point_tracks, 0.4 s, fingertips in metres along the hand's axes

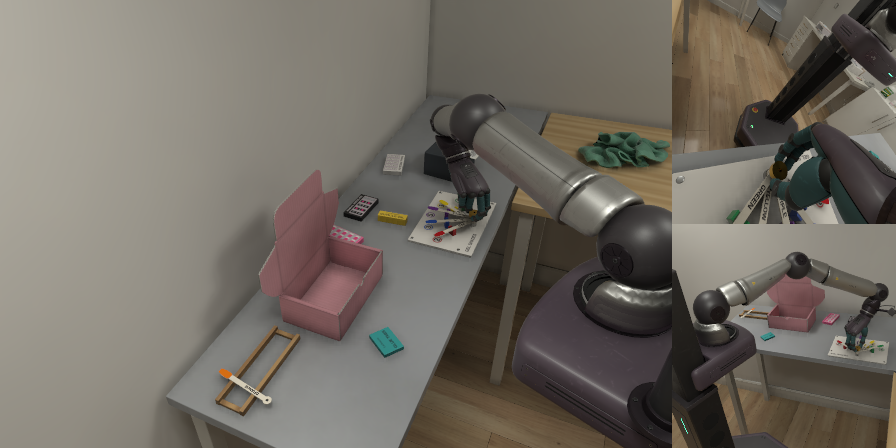R 342 -28 1349, 8 81 59, 39 52 -76, 18, tips 16 29 124, 24 63 125, 6 61 125, -10 43 56, -22 42 51. Base. Camera 840, -5 -80 -59
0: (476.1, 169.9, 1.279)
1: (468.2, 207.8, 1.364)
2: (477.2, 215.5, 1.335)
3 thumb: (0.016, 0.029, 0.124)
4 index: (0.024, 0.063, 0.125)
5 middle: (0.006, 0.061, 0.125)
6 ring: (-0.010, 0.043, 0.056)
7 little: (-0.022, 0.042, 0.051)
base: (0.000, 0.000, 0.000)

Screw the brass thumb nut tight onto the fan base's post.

0: (476.1, 169.9, 1.278)
1: (466.1, 206.0, 1.370)
2: (479.4, 217.4, 1.327)
3 thumb: (0.015, 0.019, 0.125)
4 index: (0.024, 0.072, 0.125)
5 middle: (0.006, 0.072, 0.125)
6 ring: (-0.010, 0.041, 0.058)
7 little: (-0.021, 0.040, 0.053)
